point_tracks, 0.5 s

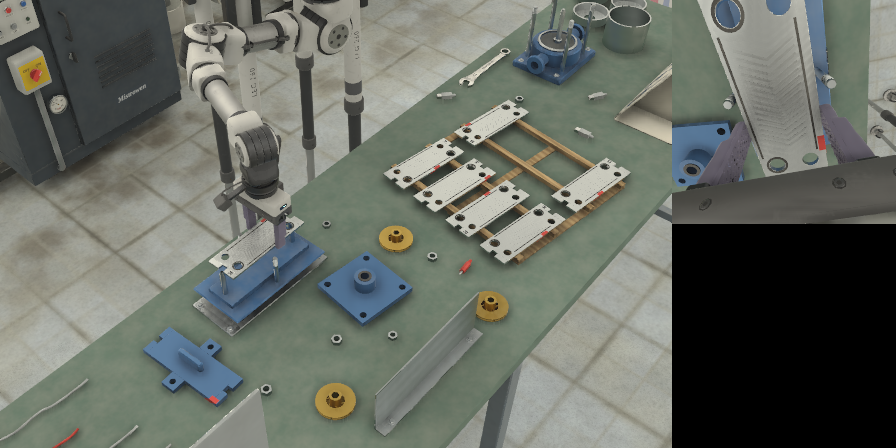R -140 17 1617, 1 70 71, -76 -46 46, 69. Base. Camera 1280, -2 -71 -71
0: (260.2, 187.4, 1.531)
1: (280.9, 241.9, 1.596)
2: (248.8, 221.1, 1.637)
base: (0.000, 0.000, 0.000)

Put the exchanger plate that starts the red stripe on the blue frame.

0: (263.5, 205.7, 1.562)
1: (281.7, 257.3, 1.630)
2: (253.8, 238.8, 1.666)
